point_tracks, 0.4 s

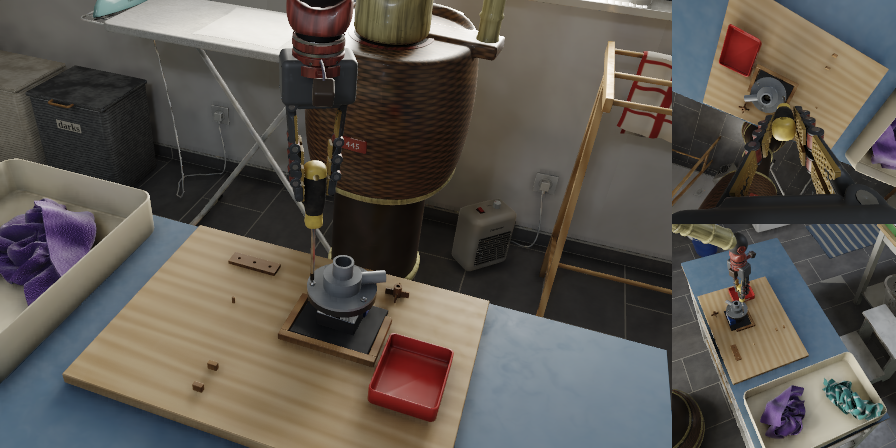R -29 -60 880, -5 81 58, -99 5 -14, 31. Camera 759, 4 -81 -59
0: (316.0, 98.0, 0.810)
1: (332.0, 178.2, 0.883)
2: (295.1, 179.6, 0.876)

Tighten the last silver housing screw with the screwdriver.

0: (313.1, 98.3, 0.808)
1: (314.7, 176.0, 0.885)
2: (307.5, 182.6, 0.871)
